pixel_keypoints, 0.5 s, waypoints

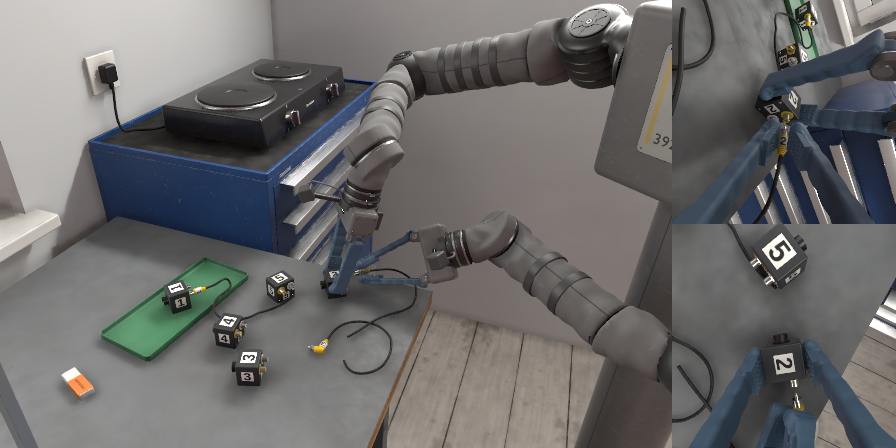R 0 99 994, -25 86 45, -22 -50 84, 39. L 55 87 999, -90 25 36, -21 -97 14, 8. Camera 628, -1 -86 -51

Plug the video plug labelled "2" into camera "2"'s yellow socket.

R516495500501590504497567496 L585552501522563497524579498
